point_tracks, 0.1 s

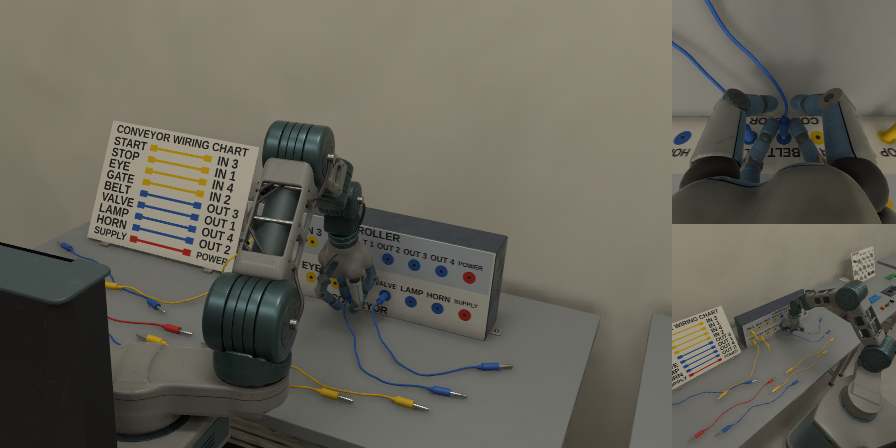R 28 156 1643, 8 79 61, -35 -55 76, 28, tips 0 -25 158, 26 0 158, 0 22 159, -22 0 159. Base. Camera 1625, 5 -92 -38
0: (344.1, 254.0, 1.569)
1: (352.5, 305.2, 1.625)
2: (344.2, 290.8, 1.661)
3: (0.000, -0.025, 0.158)
4: (0.026, 0.000, 0.158)
5: (0.000, 0.022, 0.159)
6: (-0.022, 0.000, 0.159)
base: (0.000, 0.000, 0.000)

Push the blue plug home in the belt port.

0: (344.4, 254.4, 1.569)
1: (351.4, 303.3, 1.630)
2: (345.6, 293.4, 1.654)
3: (0.000, -0.018, 0.157)
4: (0.018, 0.000, 0.157)
5: (0.000, 0.016, 0.157)
6: (-0.015, 0.000, 0.157)
